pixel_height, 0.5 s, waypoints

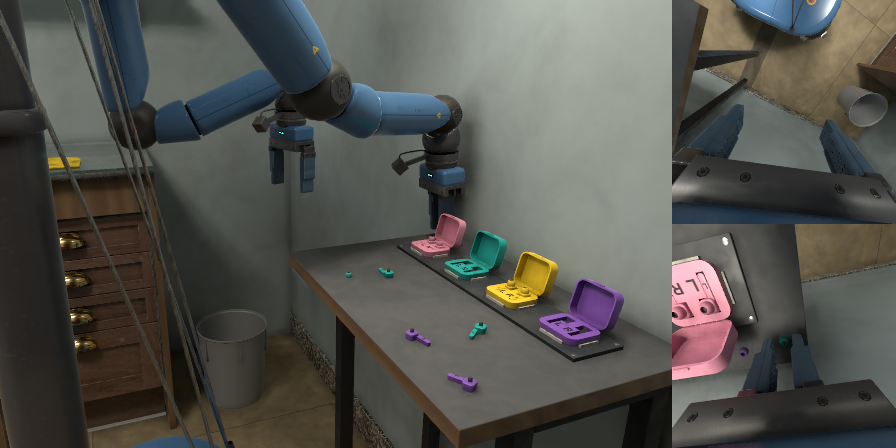R 218 330 1077, 7 100 3, -38 0 92, 22. L -93 262 1158, 0 100 0, -66 0 75, 94. Base. Camera 358, 0 29 96, 100 -1 0

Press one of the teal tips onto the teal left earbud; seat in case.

R440229016 L291181096500501500500 B500500500
